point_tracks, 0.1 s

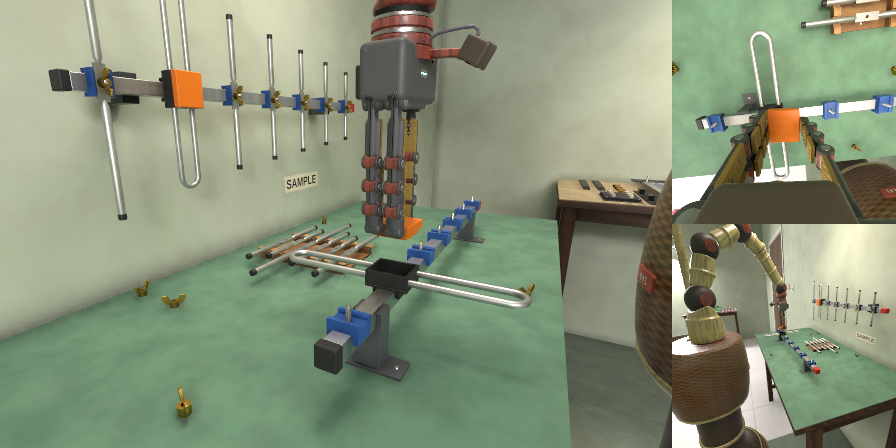R 70 -14 428, 1 96 27, 56 -23 80, 43. Base. Camera 246, 0 -97 -26
0: (398.0, 104.2, 0.396)
1: (382.2, 217.1, 0.403)
2: (405.1, 206.3, 0.453)
base: (0.000, 0.000, 0.000)

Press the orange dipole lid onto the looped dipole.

0: (396.8, 120.5, 0.381)
1: (383.2, 236.8, 0.389)
2: (401.0, 225.2, 0.434)
